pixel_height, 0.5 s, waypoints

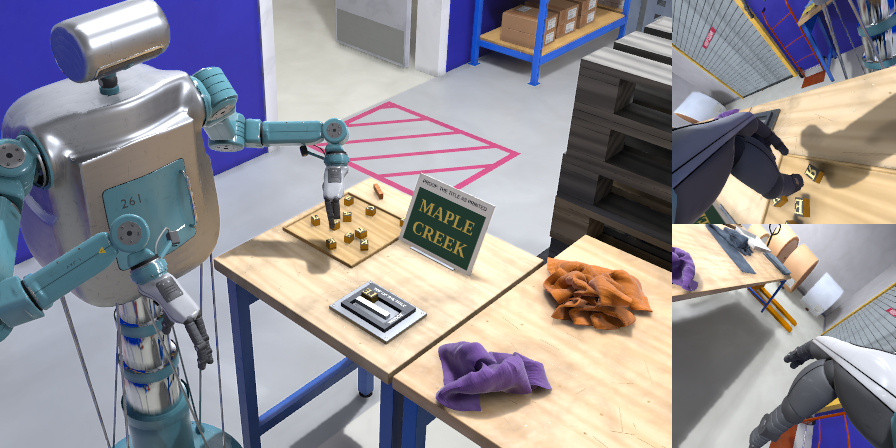R -277 995 1146, 0 100 0, 71 0 -71, 96, tips 15 -12 123, 21 106 124, 4 106 125. L -22 1179 1843, 1 100 0, -3 0 100, 21, tips 15 -22 124, 15 -72 125, 7 -44 74. Base. Camera 1274, -1 54 84, 100 1 0

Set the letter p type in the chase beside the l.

R185343279 L315201084499461500501t500499500i500500500m500500500 B500500500
